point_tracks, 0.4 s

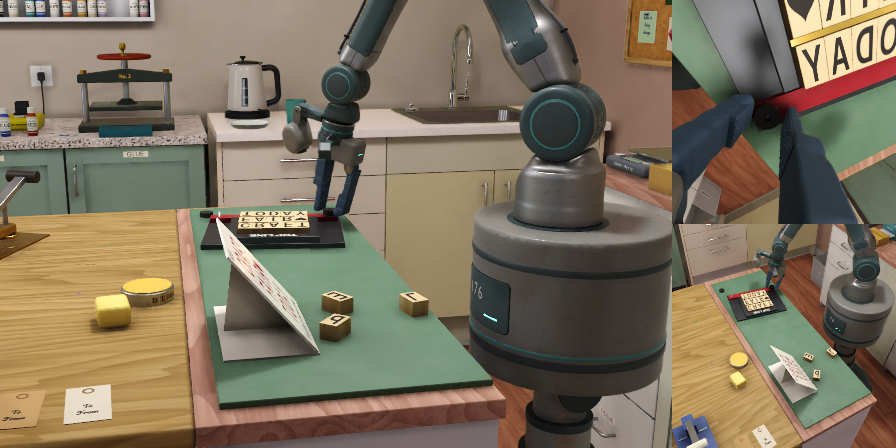R -26 -39 1703, -18 92 35, -83 -33 44, 34. Base. Camera 429, 0 -97 -24
0: (332.8, 146.7, 1.661)
1: (332.9, 208.1, 1.691)
2: (310.8, 199.4, 1.715)
base: (0.000, 0.000, 0.000)

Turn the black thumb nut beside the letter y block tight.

0: (334.2, 146.6, 1.667)
1: (331.5, 207.1, 1.697)
2: (311.6, 202.9, 1.695)
